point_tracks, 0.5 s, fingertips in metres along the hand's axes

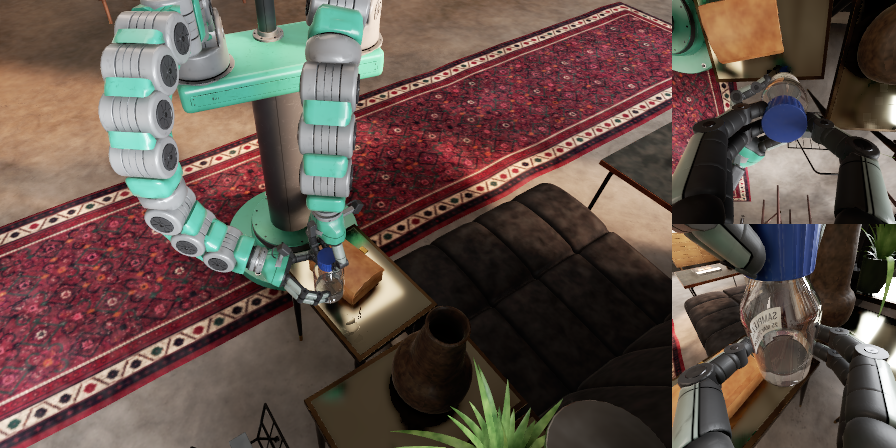R -24 131 1059, 94 32 14, -16 75 -65, 61, tips 0 -40 145, 12 38 147, -12 39 147. L -17 72 991, 0 65 76, 53 64 -55, 37, tips 0 29 145, 12 -25 146, -12 -26 146. Camera 1511, 0 -66 -75
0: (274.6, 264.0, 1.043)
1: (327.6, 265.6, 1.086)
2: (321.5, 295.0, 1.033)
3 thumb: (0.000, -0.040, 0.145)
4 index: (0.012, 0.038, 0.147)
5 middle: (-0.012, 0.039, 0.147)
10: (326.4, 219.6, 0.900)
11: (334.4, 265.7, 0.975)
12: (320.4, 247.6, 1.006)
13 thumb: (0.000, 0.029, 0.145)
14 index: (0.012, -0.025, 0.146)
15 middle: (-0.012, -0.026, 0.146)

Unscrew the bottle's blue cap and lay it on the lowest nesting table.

0: (274.6, 263.5, 1.043)
1: (327.2, 268.4, 1.080)
2: (321.7, 292.3, 1.037)
3 thumb: (0.000, -0.011, 0.138)
4 index: (0.012, 0.014, 0.141)
5 middle: (-0.012, 0.014, 0.141)
10: (325.6, 219.0, 0.899)
11: (336.2, 257.8, 0.987)
12: (317.0, 254.6, 0.992)
13 thumb: (0.000, 0.002, 0.135)
14 index: (0.012, -0.003, 0.139)
15 middle: (-0.012, -0.003, 0.138)
